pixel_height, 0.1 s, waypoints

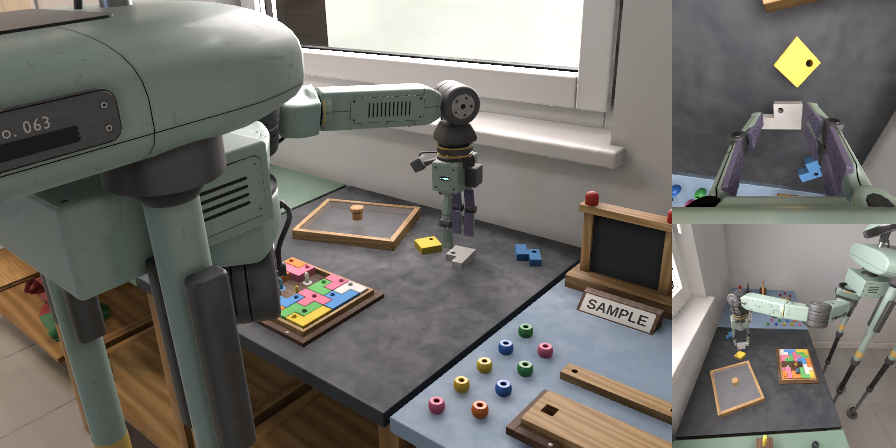R 182 535 1142, 0 100 -1, 56 1 83, 53. Base. Camera 590, -3 40 92, 100 8 0

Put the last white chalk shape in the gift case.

R458235045501500499500 B500499500
